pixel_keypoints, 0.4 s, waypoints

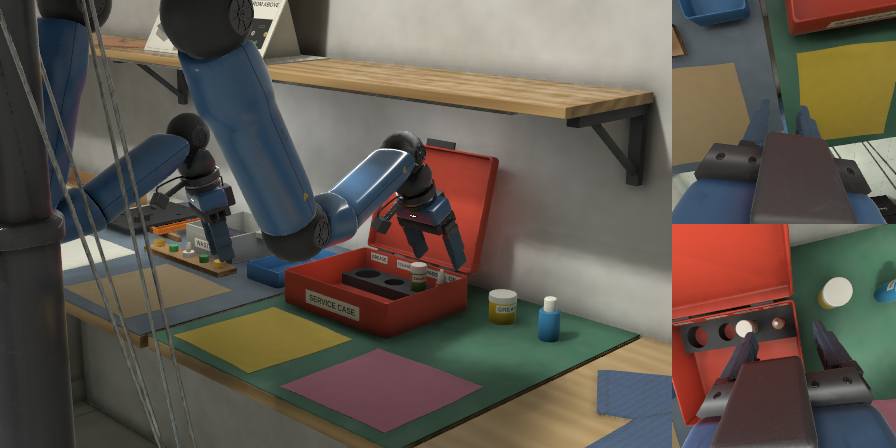R 186 54 1838, 33 78 54, 69 19 -70, 80. L -207 47 1853, 22 91 35, 40 24 -88, 40. Base. Camera 1425, 0 -97 -26

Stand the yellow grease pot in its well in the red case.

R638482472637552473680568474 L368447500 B500500500
